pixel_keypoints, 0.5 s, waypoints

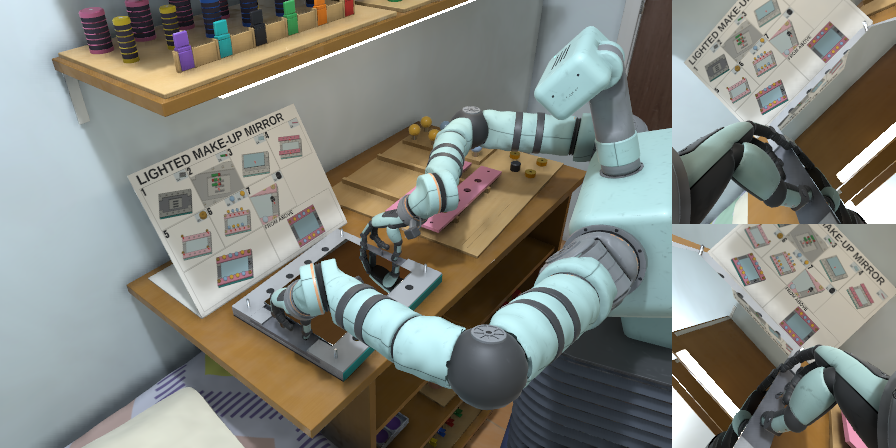R 95 58 1196, -5 83 55, -80 -37 48, 32, tips 10 9 104, 19 76 105, 4 32 88. L -81 183 1023, 1 77 64, 75 42 -52, 32, tips 16 -7 104, 21 -70 105, 4 -31 89. Base. Camera 754, -5 -83 -56

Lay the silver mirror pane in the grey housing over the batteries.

R551465500555543502537530499t509497501i498490502m500500500 L449582495464665495442640498t492500500i490493501m501500500 B500500500
